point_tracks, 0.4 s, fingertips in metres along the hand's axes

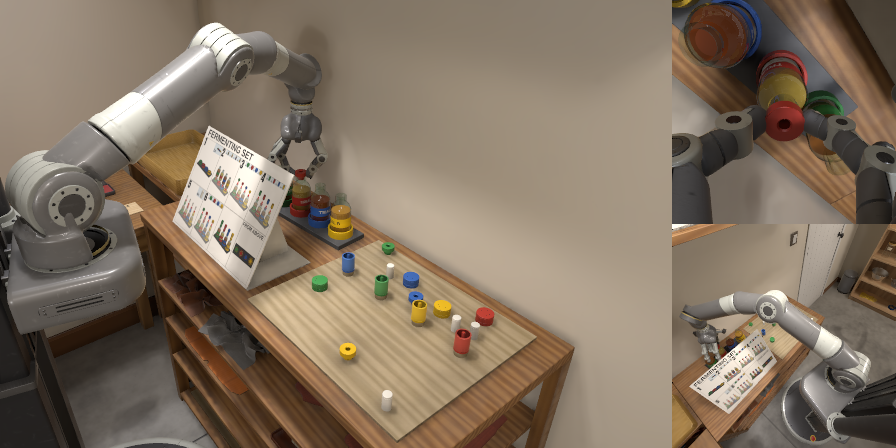R -100 -152 1535, -4 86 51, -100 -8 5, 24, tips 0 -25 174, 30 95 176, 0 23 177, -30 94 176. Base. Camera 796, 1 -86 -50
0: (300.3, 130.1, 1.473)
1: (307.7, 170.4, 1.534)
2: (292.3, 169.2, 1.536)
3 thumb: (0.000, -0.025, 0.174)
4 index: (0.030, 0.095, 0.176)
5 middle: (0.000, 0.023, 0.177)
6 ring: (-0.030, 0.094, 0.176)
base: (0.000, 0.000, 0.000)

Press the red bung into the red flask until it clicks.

0: (300.3, 129.8, 1.473)
1: (308.6, 170.2, 1.533)
2: (291.3, 169.1, 1.535)
3 thumb: (0.000, -0.028, 0.175)
5 middle: (0.000, 0.026, 0.177)
